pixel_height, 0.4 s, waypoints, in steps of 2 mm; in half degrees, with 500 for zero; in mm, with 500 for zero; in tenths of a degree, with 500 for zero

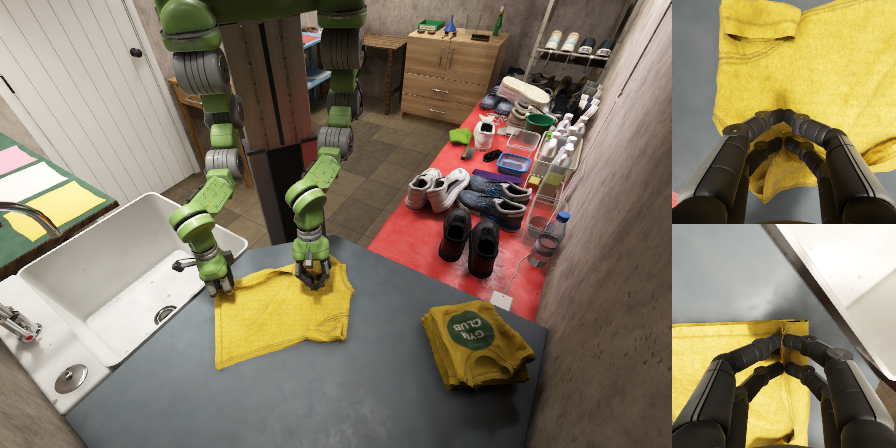R -342 730 521, 0 100 1, -27 -1 96, 0, tips 19 -9 144, 18 6 143, -18 7 144, -18 -8 144. L -90 712 523, 0 98 -20, -100 0 1, 0, tips 18 4 147, 18 -5 148, -18 -7 146, -18 8 146. Base. Camera 1621, -3 69 72, 100 5 0

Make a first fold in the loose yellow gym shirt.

R224291442500502500500t500522488i500471482m500468480r500532480 L315287450499503500500t500472482i500540470m500537475r500463475 B500500500
